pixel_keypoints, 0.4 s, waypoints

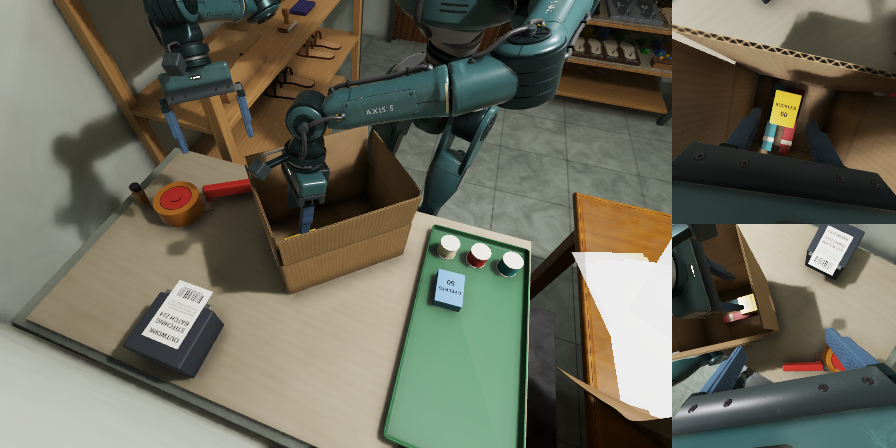R -220 -160 620, 15 84 52, -93 29 -20, 110. L -74 -19 656, -16 70 69, -38 -69 62, 62. Base. Camera 682, -1 -59 -81

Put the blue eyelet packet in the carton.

R357266501 L475331322459406359480457336 B500500500
